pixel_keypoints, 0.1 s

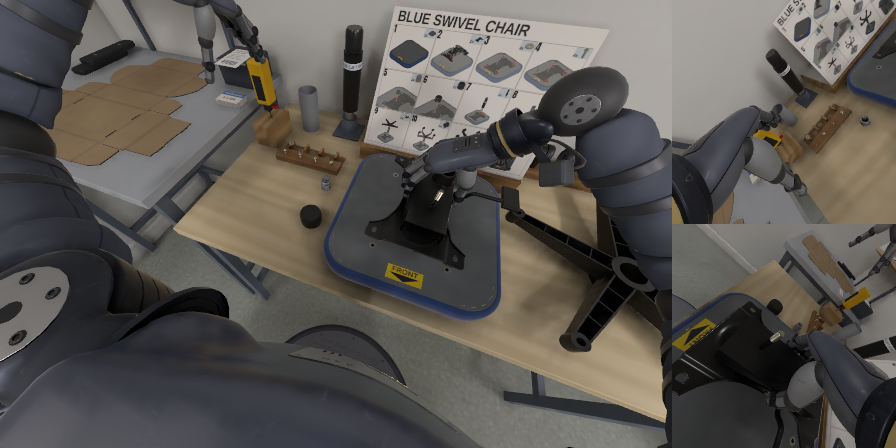R 189 -56 444, 2 53 85, -94 -27 19, 72, tips 15 5 125, 21 92 126, 4 92 126, -12 87 122, -27 89 109. L -196 -309 438, 0 55 84, -65 63 -42, 96, tips 15 12 123, 21 -106 124, 4 -106 125, -13 -107 122, -28 -104 102. Base. Head 21 57. Camera 471, 0 -55 -84

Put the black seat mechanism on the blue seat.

R617392518613469519574456513t502550487i499471498m501484498r500494500l500500500 L369135497373279498423249498 B500500500 E499500
